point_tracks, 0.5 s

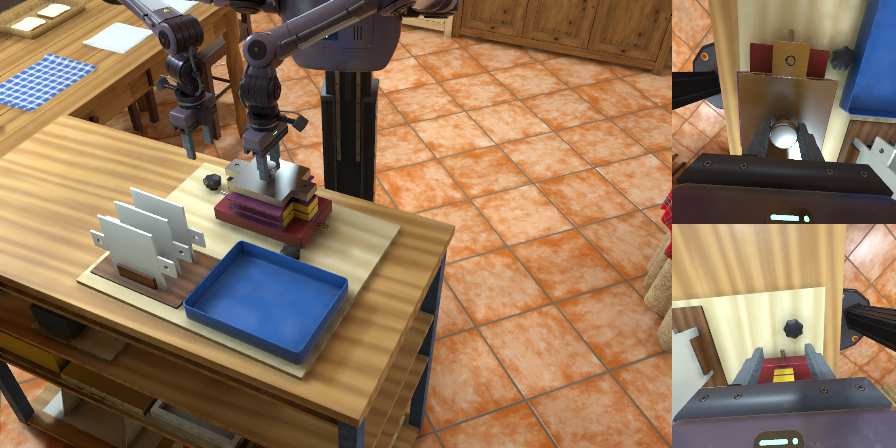R -324 -185 1562, 2 74 67, 46 -60 66, 58. L -150 -123 1484, 2 74 67, -46 60 -65, 37. Base. Camera 1052, -2 -75 -67
0: (190.9, 101.9, 1.482)
1: (189.2, 154.3, 1.536)
2: (208.7, 137.2, 1.588)
10: (263.8, 123.8, 1.404)
11: (262.0, 175.5, 1.465)
12: (275.2, 161.7, 1.503)
base: (0.000, 0.000, 0.000)

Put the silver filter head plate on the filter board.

0: (215.5, 108.4, 1.450)
1: (212.8, 161.7, 1.504)
2: (231.9, 144.1, 1.556)
10: (274.2, 110.3, 1.353)
11: (272.9, 163.2, 1.418)
12: (283.8, 151.9, 1.448)
